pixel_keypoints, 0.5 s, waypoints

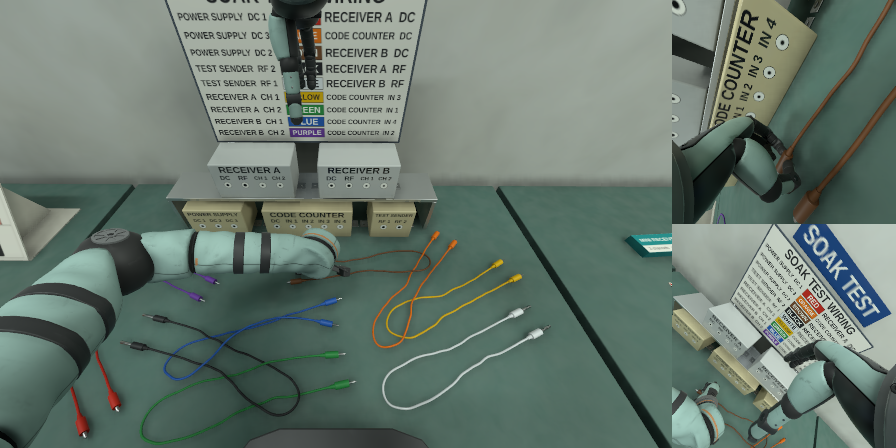R -41 -149 300, 0 68 73, 0 -73 68, 81, tips 13 -10 103, 18 89 104, 3 90 105. L -100 103 649, -34 68 65, 16 73 -67, 3, tips 15 -27 89, 15 -49 91, 5 -37 60. Base. Head 0 39. Camera 552, 0 -68 -74

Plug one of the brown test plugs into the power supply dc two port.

R450110500459337500468285500 L472509485459560491459553483t500497500i500502500m500500495
